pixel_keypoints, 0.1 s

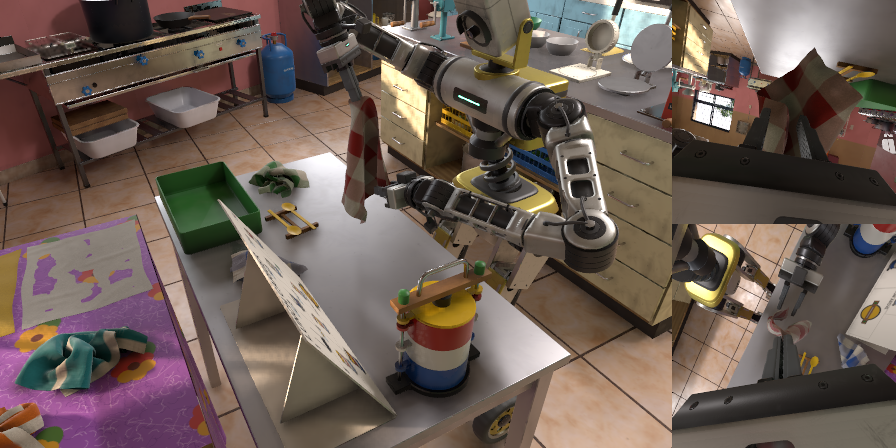R 44 -289 1122, 37 84 39, -39 52 -76, 2. L 123 -87 1210, -44 -16 88, -88 29 -38, 38. Base. Camera 757, -4 -83 -56

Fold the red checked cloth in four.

R498228500519305498518308502 L578453500546447506553443494
